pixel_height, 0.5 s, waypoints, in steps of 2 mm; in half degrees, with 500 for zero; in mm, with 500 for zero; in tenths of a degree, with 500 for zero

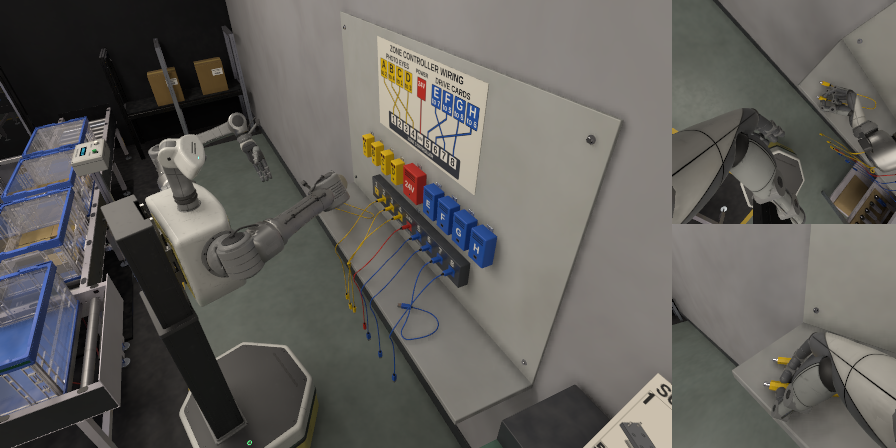R -173 1070 1579, -41 82 40, 70 0 72, 0, tips 18 37 122, 20 59 123, 7 47 69, -11 45 61. L -398 866 1566, 33 38 -86, -14 -89 -44, 104, tips 9 10 133, 25 -112 135, 6 -113 135, -11 -113 131. Base. Camera 1856, -6 60 80, 100 10 0

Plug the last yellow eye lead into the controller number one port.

R322192421500518502500t502522490i503480488m500500499r499501499 L262169495i500500500m500500500 B500500500
